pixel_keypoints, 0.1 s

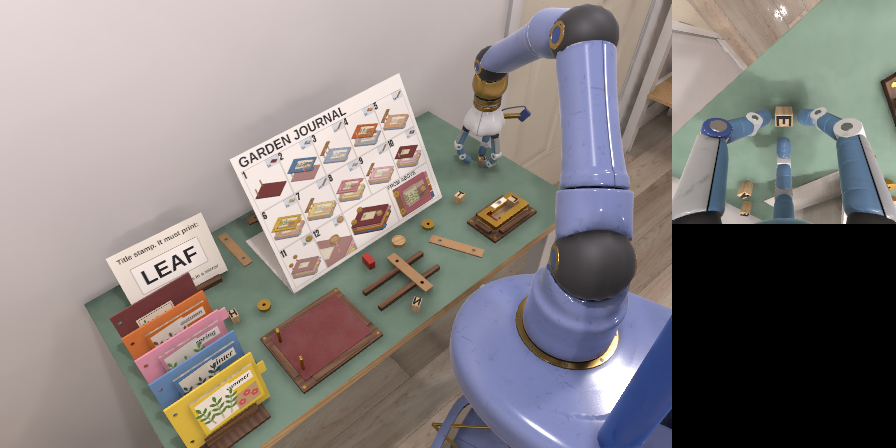R 345 -162 1340, 7 69 72, -49 65 -58, 35, tips 0 -25 147, 22 13 147, -22 12 147. Base. Camera 908, -8 -69 -72

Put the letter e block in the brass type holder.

R647337500643391497638407503t500508500i492496500m508496500 B500500500
